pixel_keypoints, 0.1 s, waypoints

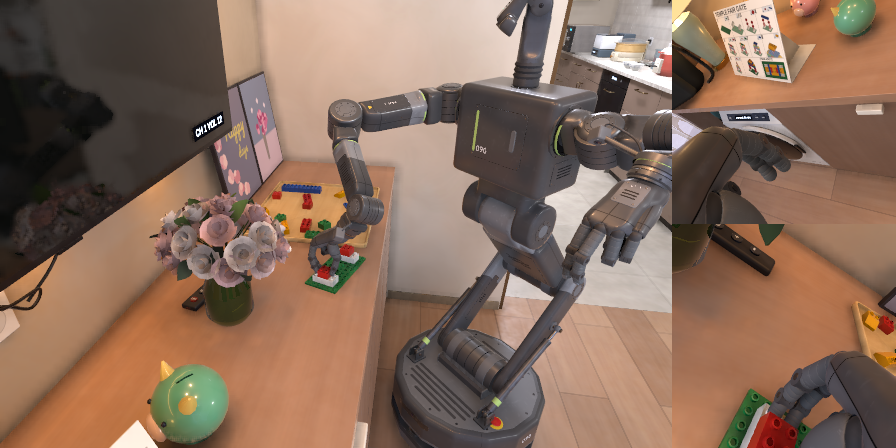R -30 122 1143, -1 89 45, -88 -22 42, 25, tips 15 25 124, 24 65 125, 6 65 125, -10 43 56, -22 42 51. L 396 62 653, 0 88 47, 84 -25 47, 77, tips 15 0 124, 24 -93 126, 6 -93 125, -10 -40 66, -21 -39 60. Base. Camera 692, 0 -88 -47

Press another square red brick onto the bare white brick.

R488507500493568503484563498t501509498i499496499m500496499r500500500l500500500 L776453500769545500732574498t499501500i500499500m500500500r500500499l500500500 B500500501
